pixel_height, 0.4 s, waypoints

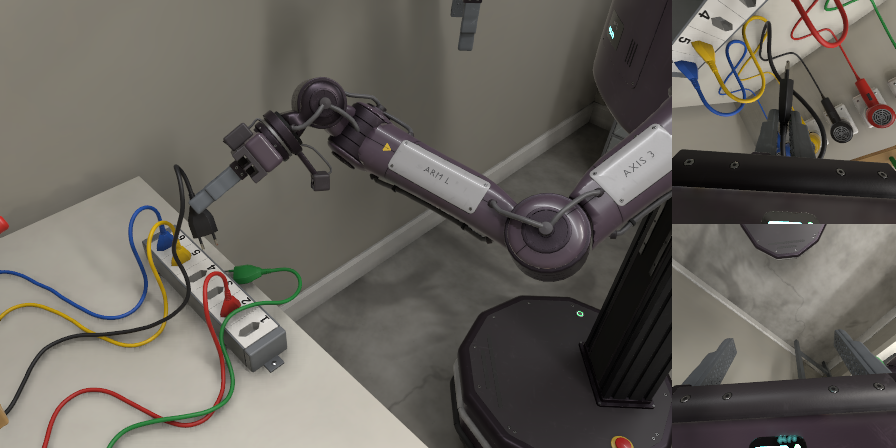R 193 384 881, 0 100 0, -5 0 -100, 110. L -183 511 609, -76 45 -46, 19 -53 -83, 11. Camera 703, 0 67 74, 100 0 0

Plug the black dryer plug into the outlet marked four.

R461024320500500500500 L188205182519478518489
